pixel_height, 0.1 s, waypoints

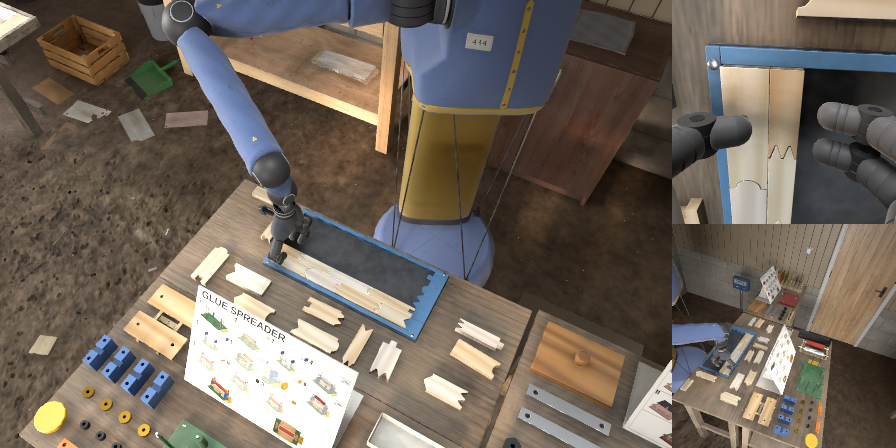R -145 1283 835, 0 100 0, 51 0 86, 47, tips 0 -35 160, 15 34 162, -15 34 162. Base. Camera 1326, -1 81 58, 100 1 0

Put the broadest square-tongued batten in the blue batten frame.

R304260064500530500504t500498500i500502500m500502500 B500500500
